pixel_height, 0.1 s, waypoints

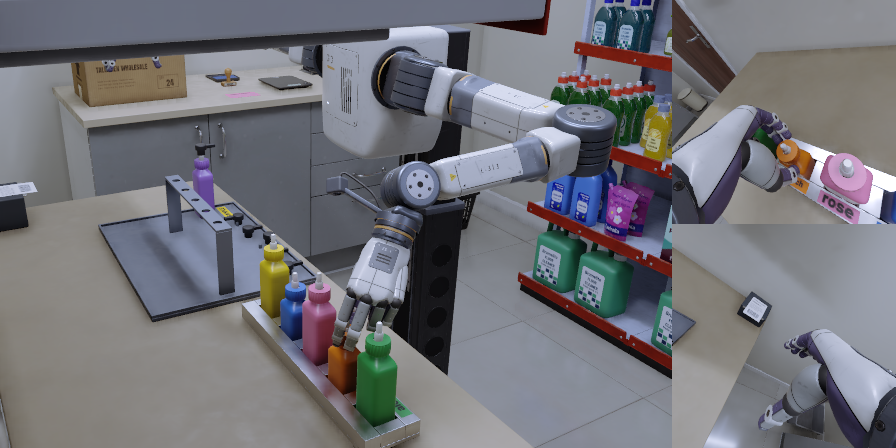R -498 315 1735, 0 100 0, -90 0 -43, 96, tips 15 -12 123, 21 106 124, 4 106 125, -13 107 122, -28 104 102. L 26 524 848, -25 97 6, 21 0 98, 39, tips 15 -20 124, 24 -74 126, 6 -74 125, -10 -40 61, -22 -40 55. Base. Camera 640, 1 39 92, 100 -1 0

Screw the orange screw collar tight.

R133064325t500500500 L347328117501500501499t500500500i500500500m500500500r500500501l501501504 B500500500
